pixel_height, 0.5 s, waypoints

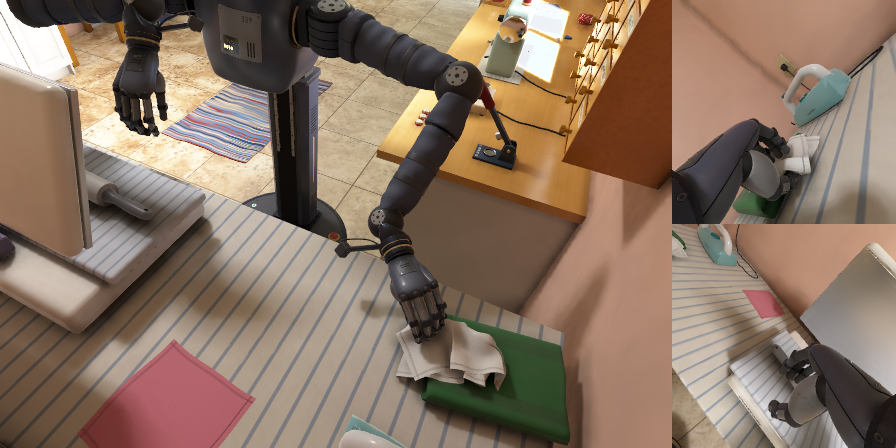R -344 491 732, 0 100 0, -10 0 -99, 40, tips 15 19 124, 21 74 125, 4 75 126, -13 75 122, -28 77 109. L 179 687 382, 30 73 -61, -5 66 75, 29, tips 15 -25 124, 21 -69 125, 4 -69 125, -13 -66 122, -28 -68 109. Camera 723, 3 73 69, 100 -4 0

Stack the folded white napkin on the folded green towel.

R157122231500500500499t500500500i500500500m500500500l500500500 L415327038500500500486t500494500i500508500m500510500r500509500l500510500
